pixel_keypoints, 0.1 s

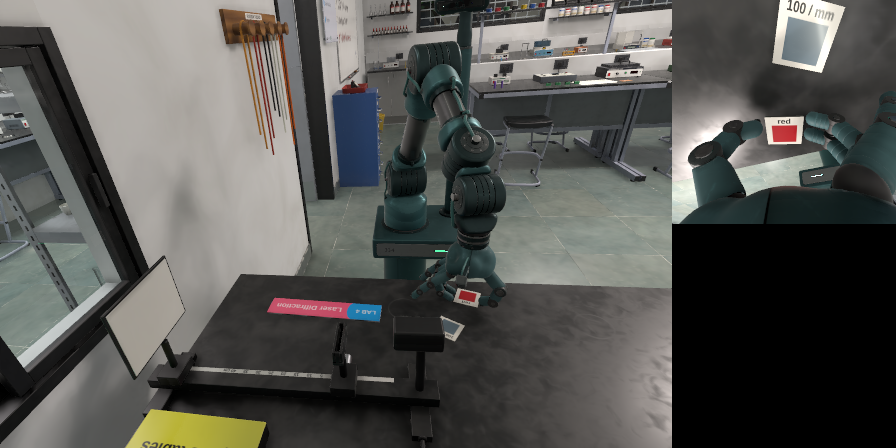R 281 164 756, 8 88 47, -88 -15 44, 48, tips 0 -34 129, 35 102 129, 12 32 131, -12 32 131, -35 102 129. Camera 1437, -9 -88 -47

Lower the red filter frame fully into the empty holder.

R633546504646622502610609505t500500500i500500500m500500500r500500500l500500500
